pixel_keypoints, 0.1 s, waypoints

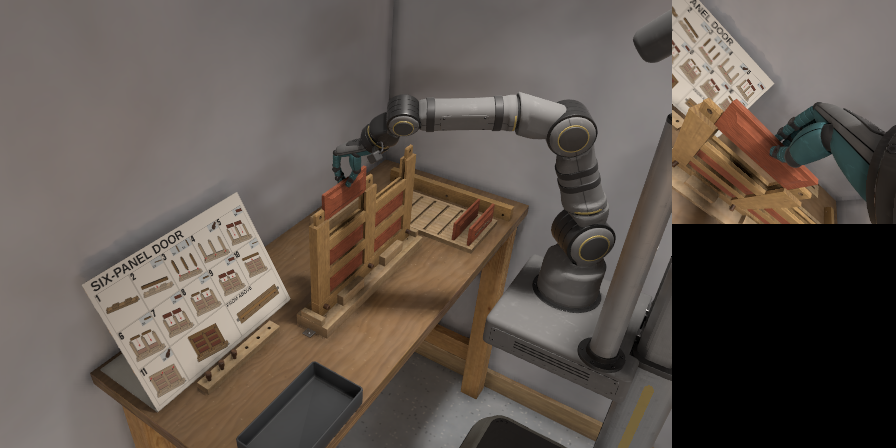R 19 -94 1264, -9 80 59, -82 -39 41, 3, tips 13 31 104, 18 47 106, 3 47 105. Base. Camera 979, 0 -83 -56

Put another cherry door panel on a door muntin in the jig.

R513364502511439503504436501t500509497i500496499m500496498 B500499500
